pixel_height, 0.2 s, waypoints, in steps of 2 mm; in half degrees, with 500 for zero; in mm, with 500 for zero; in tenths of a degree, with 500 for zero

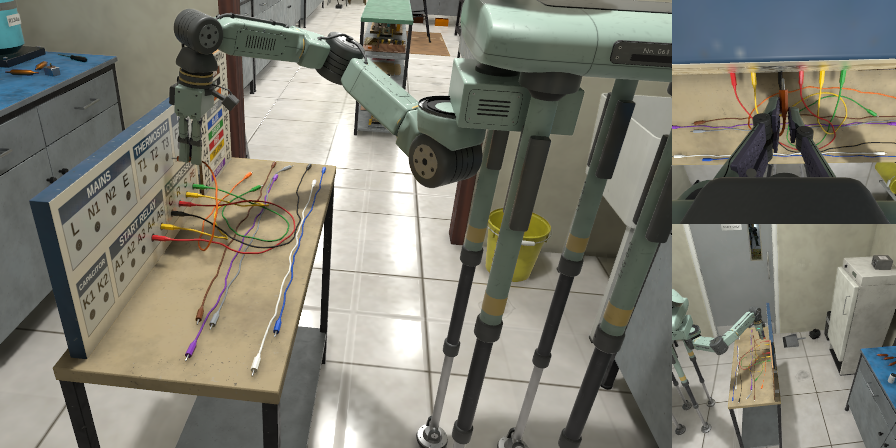R -279 426 1035, -13 99 1, 13 1 99, 10. Base. Camera 1410, 2 49 87, 100 -4 0

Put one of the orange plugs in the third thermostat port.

R191152492500500500490 B500500500
